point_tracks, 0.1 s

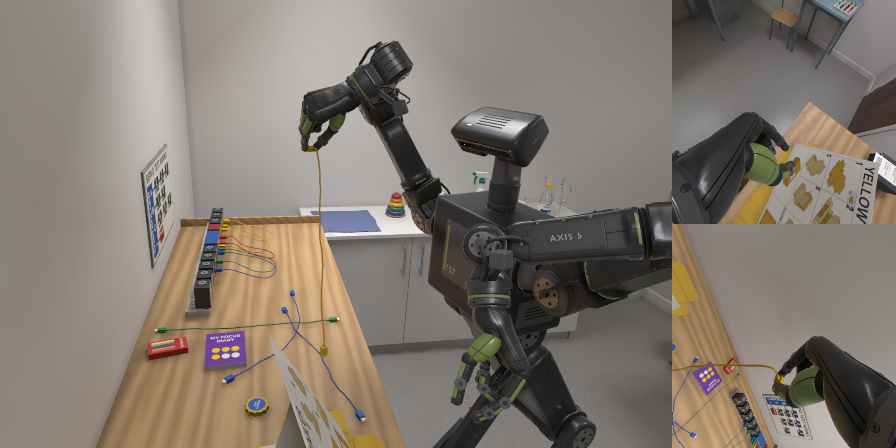R -51 -160 973, -37 64 68, -85 6 -52, 2, tips 16 35 124, 16 58 126, 7 45 63, -10 43 56, -22 42 51. L 182 245 651, -62 78 -10, -77 -58 24, 8, tips 14 -31 125, 16 -63 126, 7 -43 74, -10 -40 66, -22 -40 59. Base. Camera 781, 3 -94 -35
0: (331.3, 95.8, 0.892)
1: (314.7, 144.3, 0.979)
2: (305.2, 143.9, 0.967)
3: (0.016, 0.035, 0.124)
4: (0.016, 0.058, 0.126)
5: (0.007, 0.045, 0.063)
6: (-0.010, 0.043, 0.056)
7: (-0.022, 0.042, 0.051)
10: (520.0, 332.7, 0.663)
11: (460.4, 396.6, 0.655)
12: (477.4, 410.2, 0.648)
13: (0.014, -0.031, 0.125)
14: (0.016, -0.063, 0.126)
15: (0.007, -0.043, 0.074)
16: (-0.010, -0.040, 0.066)
17: (-0.022, -0.040, 0.059)
base: (0.000, 0.000, 0.000)

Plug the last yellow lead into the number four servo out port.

0: (331.4, 95.7, 0.892)
1: (314.4, 144.2, 0.978)
2: (305.7, 143.9, 0.968)
3: (0.017, 0.048, 0.120)
4: (0.018, 0.044, 0.121)
5: (0.007, 0.044, 0.063)
7: (-0.021, 0.041, 0.051)
10: (520.0, 332.6, 0.663)
11: (460.2, 396.5, 0.655)
12: (477.5, 410.3, 0.648)
13: (0.015, -0.031, 0.125)
14: (0.016, -0.063, 0.125)
15: (0.007, -0.044, 0.073)
16: (-0.010, -0.041, 0.066)
17: (-0.021, -0.040, 0.059)
